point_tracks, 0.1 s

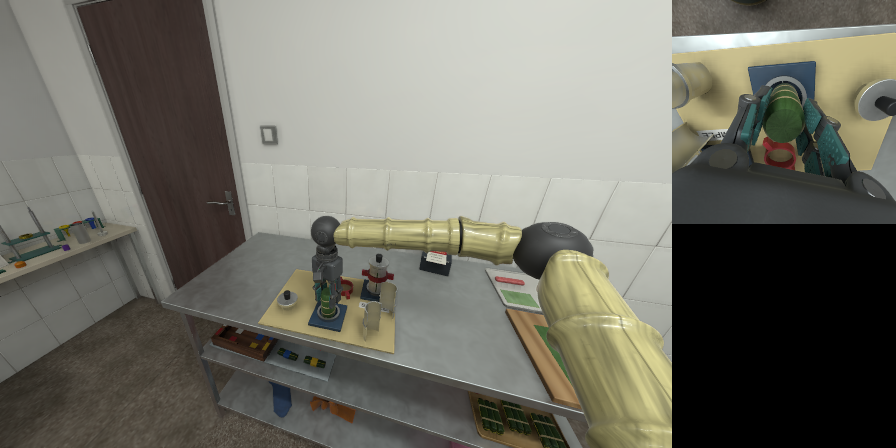R -25 231 717, 1 91 40, -81 -23 53, 42. Base. Camera 593, 0 -92 -40
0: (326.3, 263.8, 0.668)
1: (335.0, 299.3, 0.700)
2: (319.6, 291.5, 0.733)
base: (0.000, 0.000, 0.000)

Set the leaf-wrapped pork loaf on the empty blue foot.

0: (326.4, 264.1, 0.669)
1: (340.0, 302.1, 0.691)
2: (315.3, 289.5, 0.744)
